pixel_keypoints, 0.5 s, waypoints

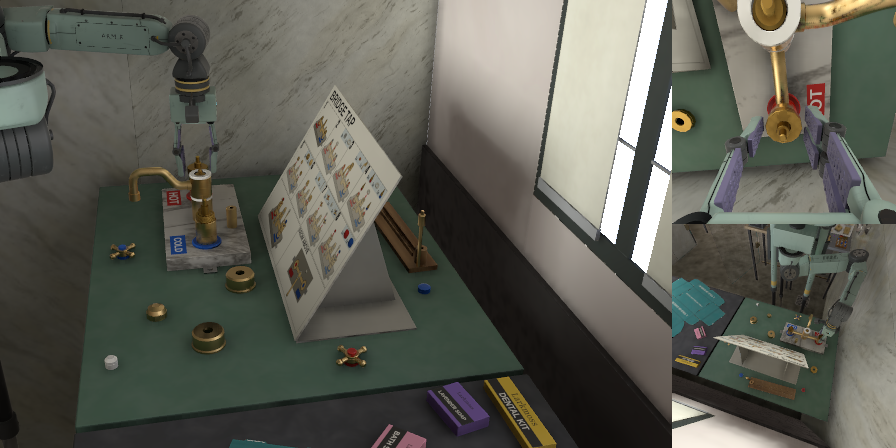R -269 -118 1511, -2 89 46, -99 3 -12, 47. Base. Camera 1456, 2 -89 -46

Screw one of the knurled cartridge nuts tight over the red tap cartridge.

R358320500375408500348409500 B500500500
